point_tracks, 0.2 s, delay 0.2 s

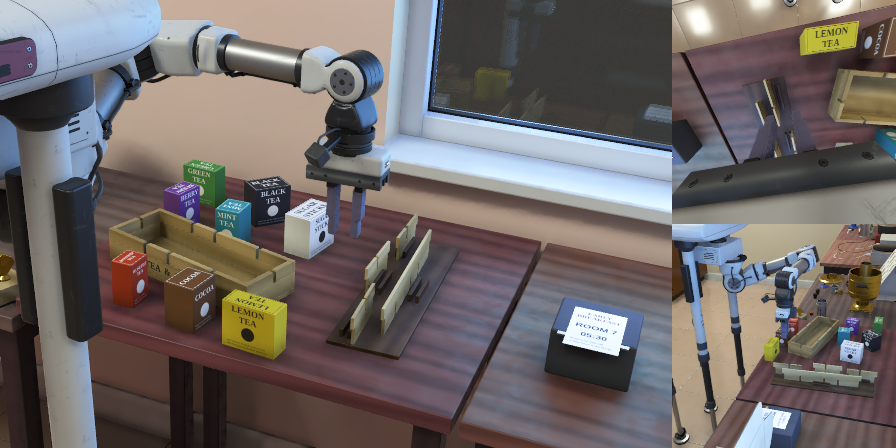R 12 4 1377, -6 92 40, -94 -18 28, 23. Base. Camera 750, 5 -91 -41
0: (348.4, 147.6, 1.329)
1: (357.4, 228.3, 1.371)
2: (329.5, 223.0, 1.383)
base: (0.000, 0.000, 0.000)

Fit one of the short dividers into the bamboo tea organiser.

0: (364.2, 200.7, 1.358)
1: (373.5, 277.8, 1.401)
2: (345.7, 272.7, 1.412)
